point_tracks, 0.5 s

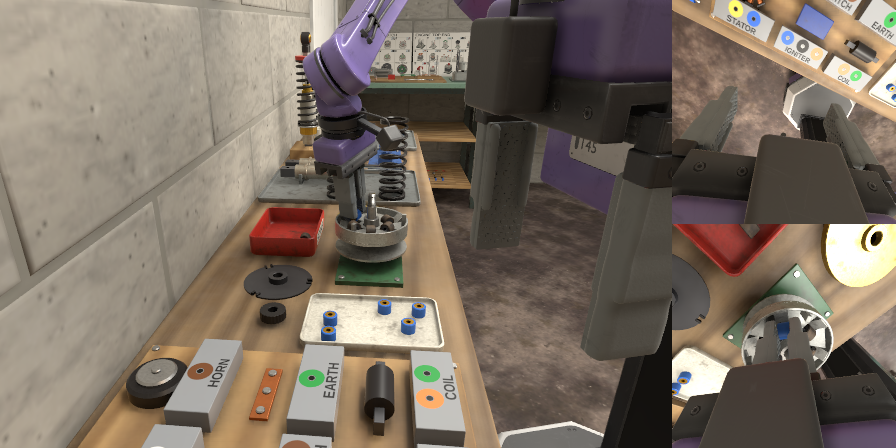R 26 -28 744, 12 85 52, 57 -48 66, 13. L 105 21 237, 1 92 38, -18 -37 91, 94. Base. Camera 352, -1 -92 -38
0: (343.1, 132.8, 0.682)
1: (345.5, 210.2, 0.733)
2: (357.1, 200.6, 0.755)
10: (594.5, -0.4, 0.191)
11: (491.6, 223.0, 0.289)
12: (631.8, 332.3, 0.185)
base: (0.000, 0.000, 0.000)

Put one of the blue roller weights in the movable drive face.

0: (347.6, 133.4, 0.691)
1: (346.2, 211.4, 0.735)
2: (356.4, 204.4, 0.756)
10: (594.6, -0.2, 0.191)
11: (491.7, 223.1, 0.288)
12: (632.0, 332.7, 0.185)
